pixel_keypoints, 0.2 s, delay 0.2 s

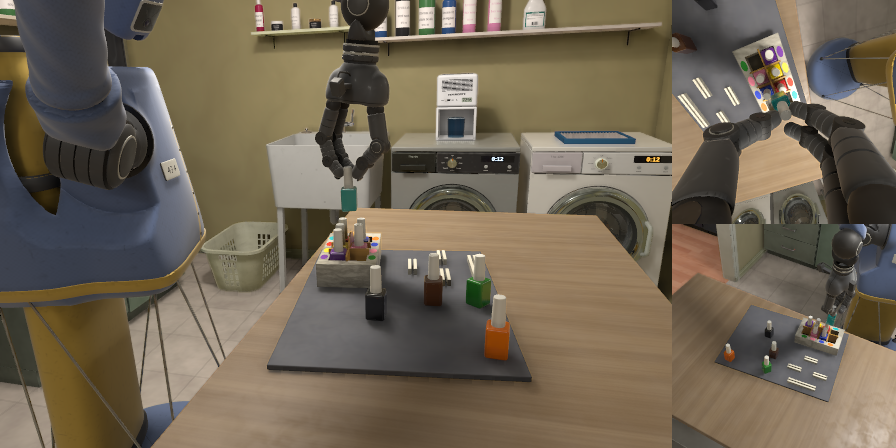R 27 -101 885, -7 93 35, -85 -24 48, 5, tips 0 -14 176, 15 16 178, -15 11 177. Base. Camera 348, -3 -96 -29

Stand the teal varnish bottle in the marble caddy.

R513336541512436542503433539t500504498i500494498m500500500 B500500500
